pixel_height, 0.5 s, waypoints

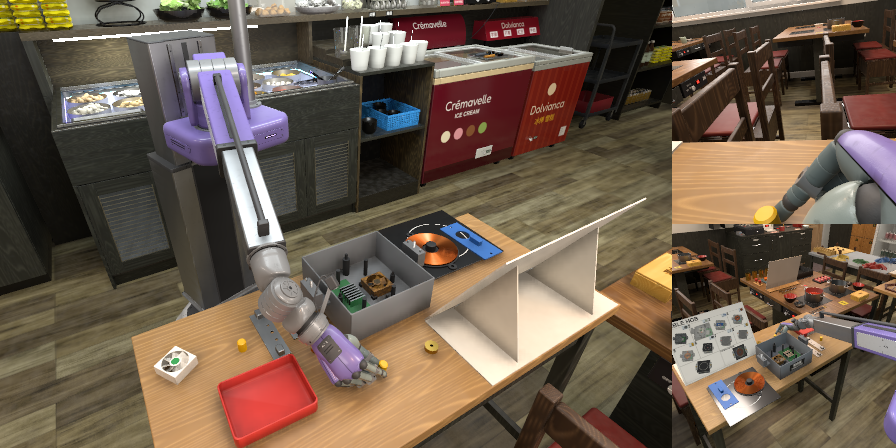R 79 653 504, 67 70 23, 35 -4 -93, 0, tips 15 35 122, 16 62 122, 7 33 76, -8 30 69, -17 31 61. Base. Camera 668, 0 54 84, 100 0 0

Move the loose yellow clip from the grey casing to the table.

R376367014t500504499i501495499m500500500r500500499l501500501
